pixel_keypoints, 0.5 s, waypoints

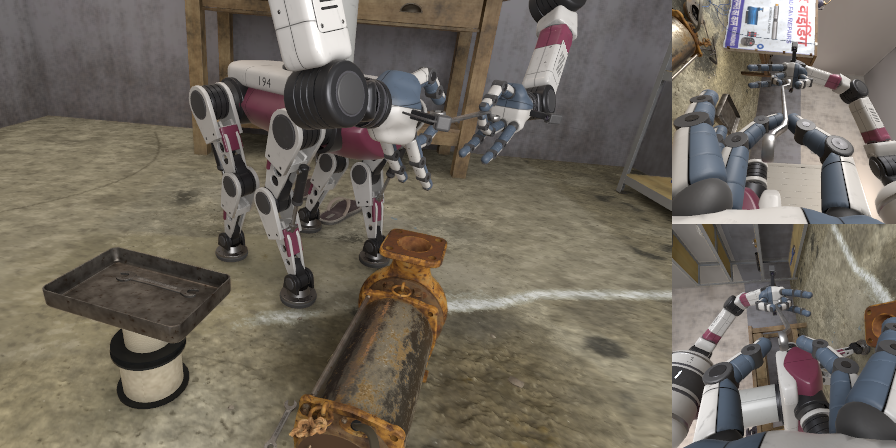R 146 -165 647, 67 -10 73, -17 94 29, 28, tips 0 -24 145, 23 102 129, 0 22 147, -23 102 129. L 267 -200 771, -69 26 -68, 7 -91 -42, 0, tips 0 10 143, 23 -79 145, 0 -6 145, -23 -78 145. Camera 660, 7 -91 -41

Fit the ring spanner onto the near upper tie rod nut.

R550323500599316502593355497t500505500i500500500m500495500r500500500 L674325500648324500645341500t500472483i500500500m500540469r500500500
